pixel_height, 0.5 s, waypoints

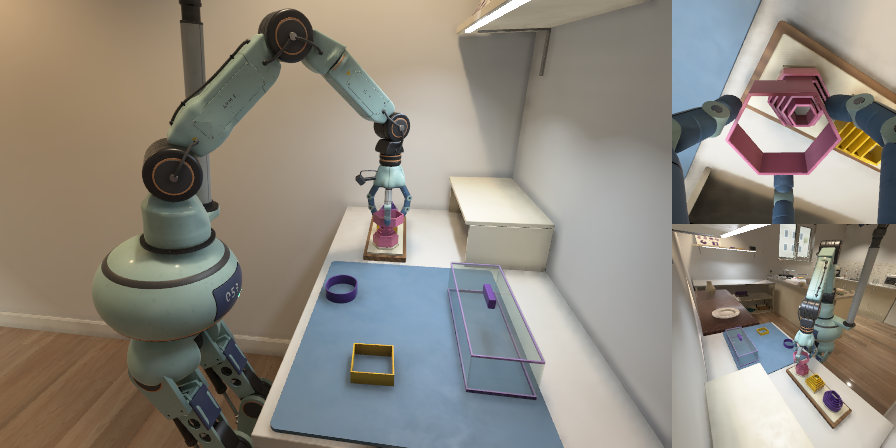R 143 396 1020, 0 100 0, 17 1 99, 72, tips 0 -44 146, 38 21 146, -39 22 147. Base. Camera 525, -1 38 92, 100 2 0

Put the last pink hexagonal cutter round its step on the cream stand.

R385226086501500500485t500505499i494497499m506496499 B500500500
